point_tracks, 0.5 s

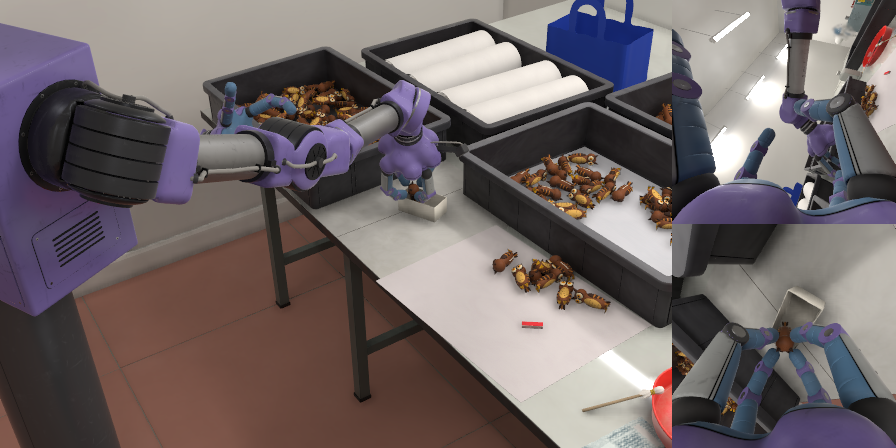R 167 -82 1857, 12 54 83, -82 53 -22, 29, tips 0 -24 179, 25 1 179, 0 24 178, -23 0 179. L -100 -195 1672, 80 -13 -58, -15 90 -41, 47, tips 0 34 179, 145 0 159, 0 -33 179, -146 0 157. Camera 1039, -7 -83 -56
0: (408.4, 152.3, 1.757)
1: (419.8, 179.9, 1.862)
2: (402.0, 191.4, 1.851)
3: (0.000, -0.024, 0.179)
4: (0.025, 0.001, 0.179)
5: (0.000, 0.024, 0.178)
6: (-0.023, 0.000, 0.179)
10: (239.6, 135.8, 1.742)
11: (281.2, 138.8, 1.658)
12: (287.2, 109.8, 1.685)
13: (0.000, 0.034, 0.179)
14: (0.145, 0.000, 0.159)
15: (0.000, -0.033, 0.179)
16: (-0.146, 0.000, 0.157)

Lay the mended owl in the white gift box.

0: (414.5, 153.4, 1.752)
1: (425.7, 181.0, 1.858)
2: (407.8, 192.5, 1.847)
4: (0.024, 0.001, 0.179)
5: (0.000, 0.025, 0.178)
6: (-0.025, 0.000, 0.179)
10: (239.7, 135.9, 1.742)
11: (281.3, 138.8, 1.658)
12: (287.2, 109.9, 1.686)
14: (0.145, 0.000, 0.158)
15: (0.000, -0.034, 0.179)
